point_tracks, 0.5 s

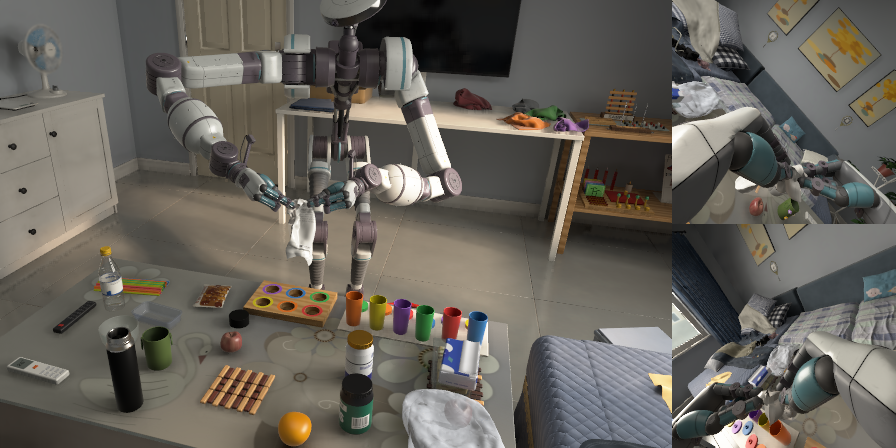R -137 -57 1507, 83 49 27, 6 41 -91, 0, tips 15 50 152, 26 63 155, 9 56 79. L -69 -61 1527, -92 28 -27, -36 -39 85, 0, tips 22 -49 154, 25 -67 156, 9 -56 79. Camera 967, 3 -91 -41
0: (252.1, 182.4, 1.474)
1: (288.1, 202.1, 1.516)
2: (287.9, 204.7, 1.498)
3: (0.015, 0.050, 0.152)
4: (0.026, 0.063, 0.155)
5: (0.009, 0.056, 0.079)
10: (348.7, 191.9, 1.559)
11: (310.5, 201.3, 1.536)
12: (312.7, 203.7, 1.519)
13: (0.022, -0.049, 0.154)
14: (0.025, -0.067, 0.156)
15: (0.009, -0.056, 0.079)

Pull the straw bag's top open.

0: (249.2, 181.4, 1.473)
1: (285.2, 201.1, 1.514)
2: (285.0, 203.7, 1.496)
3: (0.026, 0.083, 0.138)
4: (0.032, 0.028, 0.136)
10: (350.7, 192.5, 1.560)
11: (312.6, 201.8, 1.537)
12: (314.8, 204.2, 1.520)
13: (0.025, -0.085, 0.137)
14: (0.031, -0.031, 0.138)
